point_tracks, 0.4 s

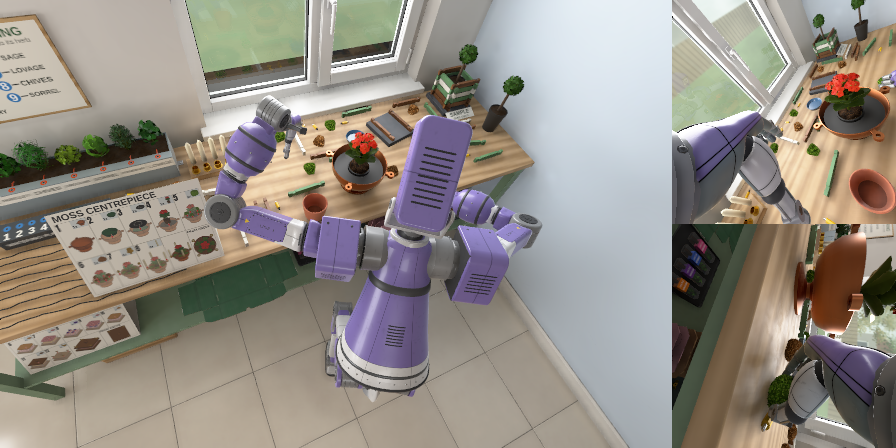R 340 -192 1494, 18 -35 92, -95 -29 8, 28, tips 15 16 124, 15 73 125, 6 44 69, -10 40 61. L -140 -265 1118, -10 53 85, -25 81 -53, 96, tips 15 15 121, 21 -109 123, 4 -109 124, -13 -109 120. Base. Camera 1947, 9 -53 -84
0: (414.8, 185.4, 1.384)
1: (419.3, 180.0, 1.493)
2: (408.6, 176.9, 1.496)
3: (0.015, 0.016, 0.124)
4: (0.015, 0.073, 0.125)
5: (0.006, 0.044, 0.069)
6: (-0.010, 0.040, 0.061)
10: (291.0, 111.2, 1.017)
11: (285.7, 153.6, 1.087)
12: (296.9, 129.0, 1.149)
13: (0.015, 0.015, 0.121)
14: (0.021, -0.109, 0.123)
15: (0.004, -0.109, 0.124)
16: (-0.013, -0.109, 0.120)
base: (0.000, 0.000, 0.000)

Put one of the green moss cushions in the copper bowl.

0: (416.1, 182.8, 1.370)
1: (418.7, 177.0, 1.479)
2: (411.5, 174.9, 1.481)
3: (0.015, 0.022, 0.124)
4: (0.015, 0.068, 0.124)
5: (0.006, 0.044, 0.067)
6: (-0.010, 0.041, 0.059)
